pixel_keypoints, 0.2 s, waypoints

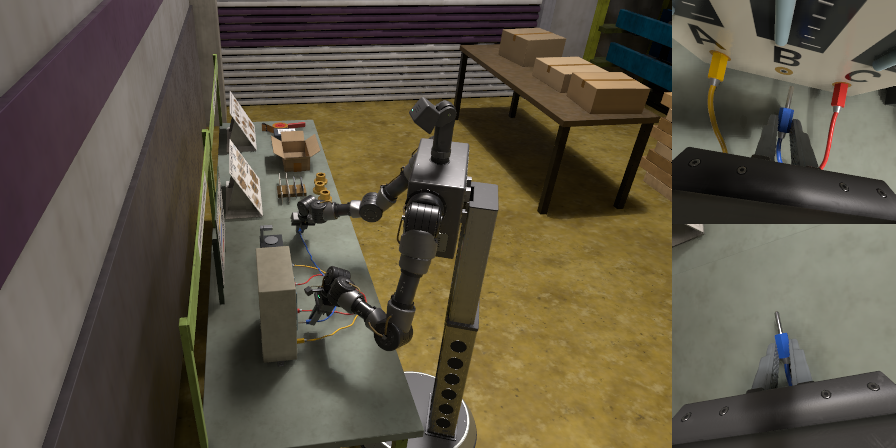R -172 29 2560, -23 54 81, 96 1 26, 15. L -87 355 1999, -44 79 42, -16 -53 83, 17. Base. Camera 1429, 2 -84 -54

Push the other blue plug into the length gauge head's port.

R472479488462500486466502486 L490606500475637498476644502 B500500500
